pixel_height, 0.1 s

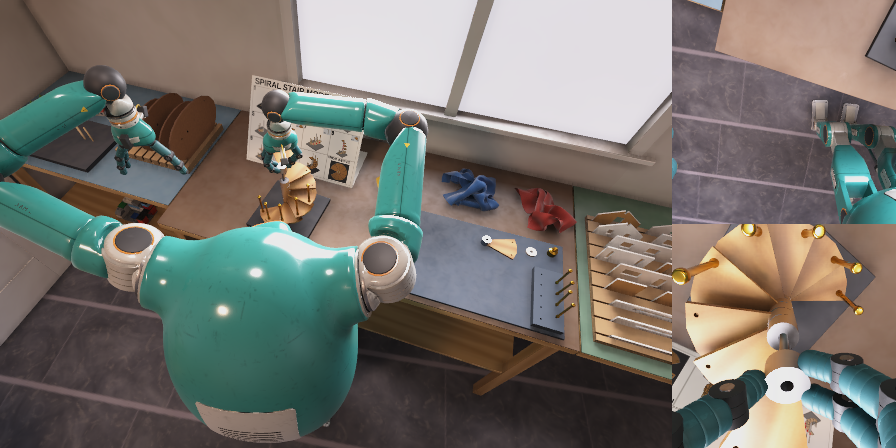R -153 760 742, -8 98 17, -96 -3 -27, 18, tips 0 -18 145, 12 16 147, -12 18 146. L -457 666 640, 0 100 0, 100 0 -6, 126, tips 0 75 145, 12 -74 147, -12 -74 147. Base. Camera 992, 0 82 58, 100 0 0

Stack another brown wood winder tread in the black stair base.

R281164233500500500485t500515494i500487496m500488496 L152167326
